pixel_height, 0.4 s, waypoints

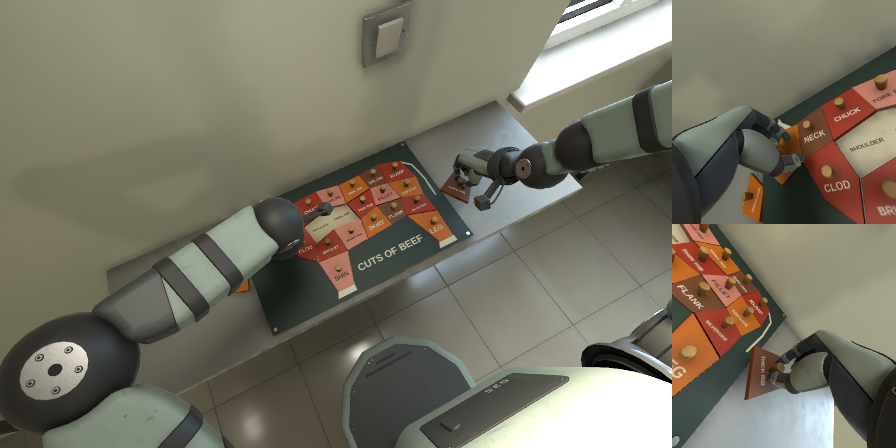R 237 578 359, 1 100 2, -43 -1 90, 3, tips 13 29 105, 13 52 106, 6 37 60, -9 34 54. L -151 581 261, 9 99 8, 71 -1 -70, 13, tips 12 -21 104, 13 -57 105, 6 -37 62, -8 -34 55. Base. Camera 649, -6 91 42, 100 6 0

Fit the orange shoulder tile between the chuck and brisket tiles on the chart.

R390192071500443501497t500503499i500497500m500500500r500500500 L229267065493499508499t500500500i500500500m500500500r500500500 B500500500
